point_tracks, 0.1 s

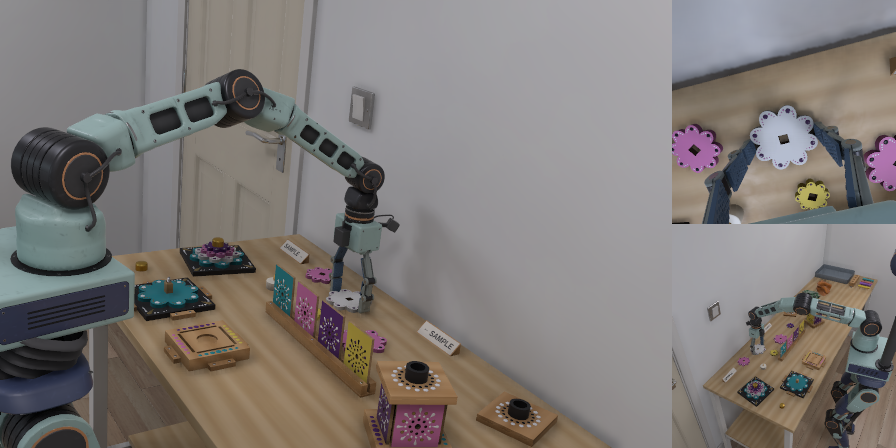R 31 159 1712, -10 94 33, 55 33 -76, 97. Base. Camera 723, 10 -94 -33
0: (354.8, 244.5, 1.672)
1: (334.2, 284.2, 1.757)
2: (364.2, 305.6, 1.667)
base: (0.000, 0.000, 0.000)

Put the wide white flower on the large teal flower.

0: (354.9, 242.4, 1.670)
1: (336.0, 283.5, 1.750)
2: (362.3, 302.2, 1.671)
